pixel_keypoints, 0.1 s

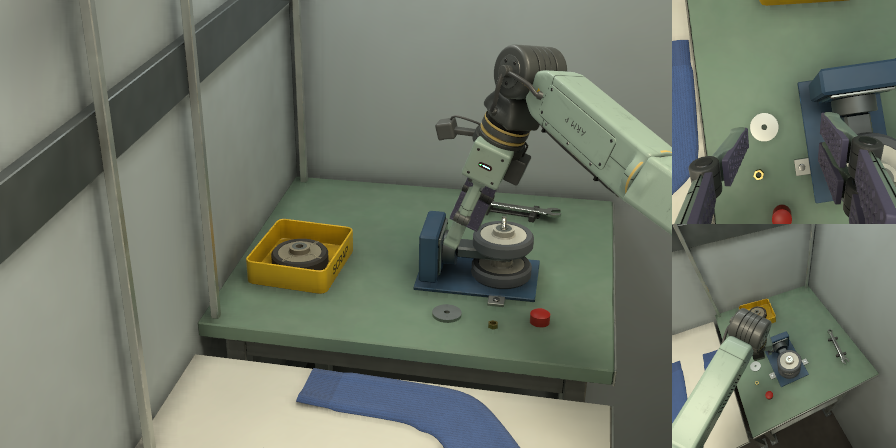R 175 2 1377, -28 79 55, 38 -43 82, 58. Camera 766, -3 -89 -45

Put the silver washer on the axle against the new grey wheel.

R631414498604546494620509495
